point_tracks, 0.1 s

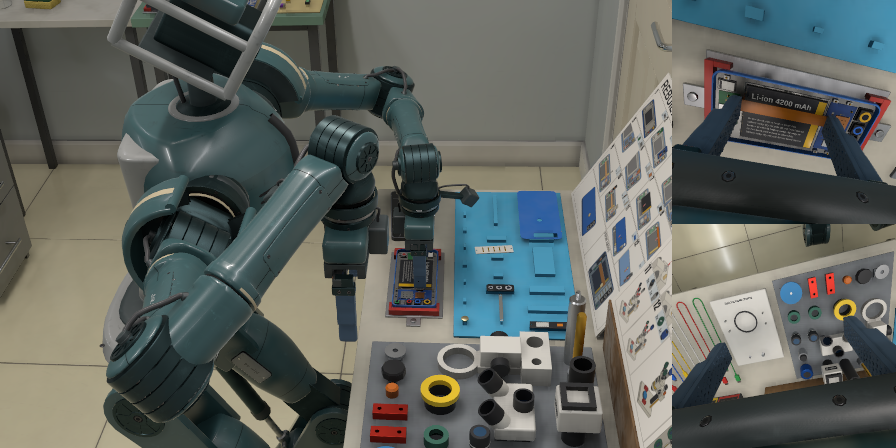R 20 89 1155, 6 82 57, 11 -58 81, 110. L 149 72 1677, 7 82 57, -11 57 -81, 80. Base. Camera 1061, -6 -82 -57
0: (346.9, 215.0, 1.086)
1: (346.8, 333.1, 1.103)
2: (356.6, 263.9, 1.208)
10: (419.0, 207.4, 1.609)
11: (418.8, 282.2, 1.637)
12: (421.2, 247.6, 1.718)
base: (0.000, 0.000, 0.000)

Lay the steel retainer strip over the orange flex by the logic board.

0: (347.1, 215.0, 1.086)
1: (347.0, 333.1, 1.103)
2: (356.8, 263.9, 1.208)
10: (422.8, 205.0, 1.600)
11: (421.7, 272.9, 1.644)
12: (425.7, 252.3, 1.692)
